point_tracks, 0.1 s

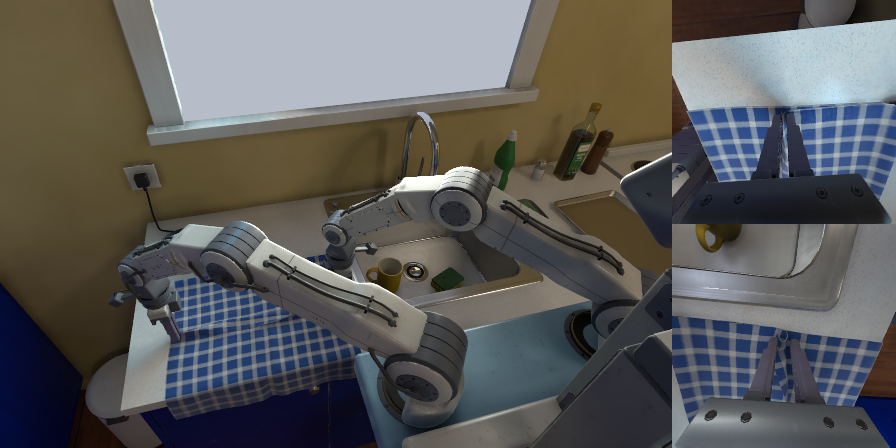R 11 193 1051, 1 75 66, 25 63 -73, 19. L -392 267 966, 1 75 66, -26 -64 73, 7. Camera 1783, 1 -74 -67
0: (339.2, 264.7, 0.972)
1: (337.4, 290.1, 1.065)
2: (341.3, 301.4, 1.037)
10: (158.9, 302.4, 0.886)
11: (174.3, 328.1, 0.975)
12: (173.9, 337.5, 0.956)

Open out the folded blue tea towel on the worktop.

0: (340.6, 269.5, 0.966)
1: (338.0, 293.8, 1.061)
2: (342.2, 306.8, 1.029)
10: (158.5, 308.9, 0.878)
11: (173.7, 331.1, 0.974)
12: (172.8, 346.8, 0.942)
